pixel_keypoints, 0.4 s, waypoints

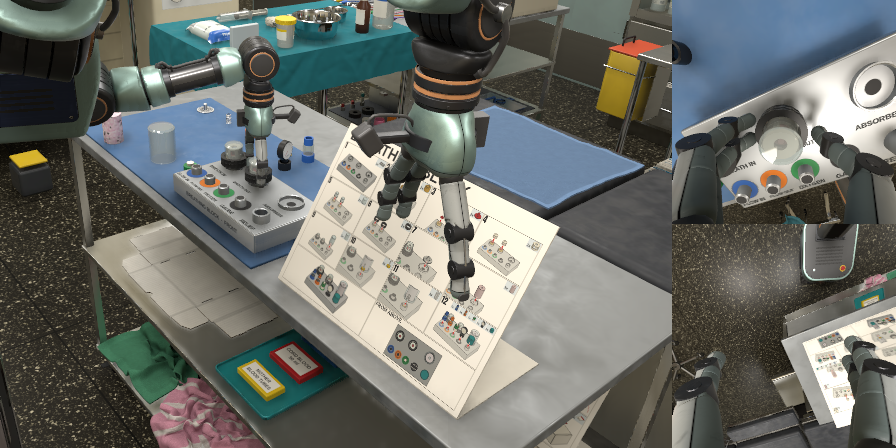R 88 18 712, -6 86 51, -34 -50 80, 126, tips 0 -75 146, 12 74 147, -12 74 147. L -158 -108 1457, -6 85 52, 22 52 -83, 60, tips 0 39 145, 12 -39 147, -12 -38 147. Base. Camera 736, 6 -86 -51

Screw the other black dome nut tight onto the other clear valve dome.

R603358500 L423336501442426514405412487t500500500i500500500m500500500 B500500500
